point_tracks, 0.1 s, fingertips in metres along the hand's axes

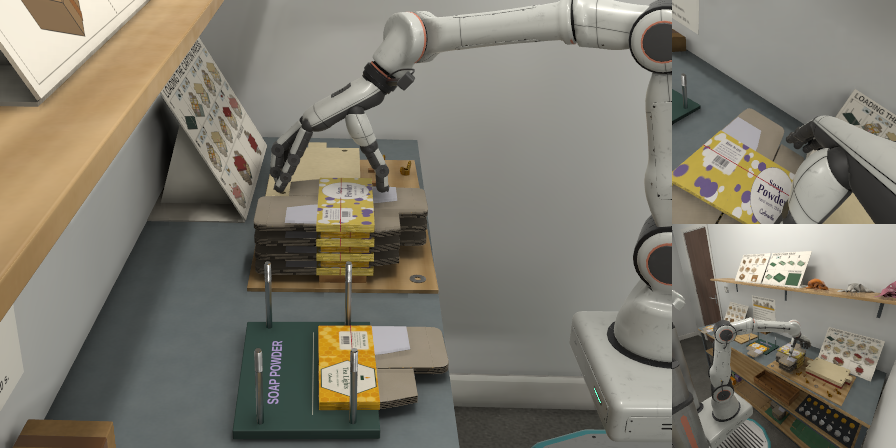R -9 -70 1644, -2 95 32, -100 -2 0, 136, tips 21 -24 170, 30 158 173, 5 157 173, -18 158 168, -40 155 140. Base. Camera 759, 1 -91 -42
0: (331.4, 116.8, 1.606)
1: (374.3, 184.3, 1.644)
2: (286.1, 182.4, 1.645)
3 thumb: (0.021, -0.024, 0.170)
4 index: (0.030, 0.158, 0.173)
5 middle: (0.005, 0.157, 0.173)
6 ring: (-0.018, 0.158, 0.168)
7 little: (-0.040, 0.155, 0.140)
base: (0.000, 0.000, 0.000)

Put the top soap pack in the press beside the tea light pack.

0: (331.4, 121.1, 1.609)
1: (374.2, 188.4, 1.647)
2: (286.2, 186.5, 1.648)
4 index: (0.030, 0.162, 0.171)
7 little: (-0.040, 0.155, 0.141)
